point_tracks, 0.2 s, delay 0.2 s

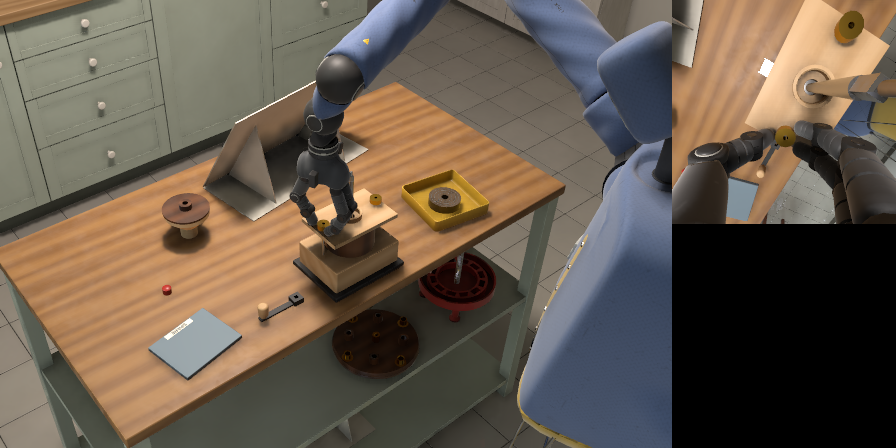R -28 -7 1718, -2 76 65, 89 30 -33, 24, tips 0 -24 176, 15 22 177, -15 23 177. Camera 2122, 1 -76 -64
0: (322.1, 174.1, 1.640)
1: (312.3, 216.4, 1.725)
2: (331.0, 222.7, 1.711)
3: (0.000, -0.024, 0.176)
4: (0.015, 0.022, 0.177)
5: (-0.015, 0.023, 0.177)

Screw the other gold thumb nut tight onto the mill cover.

0: (322.0, 174.1, 1.639)
1: (312.3, 220.7, 1.714)
2: (330.7, 218.6, 1.720)
3: (0.000, -0.019, 0.175)
4: (0.015, 0.020, 0.177)
5: (-0.015, 0.020, 0.177)
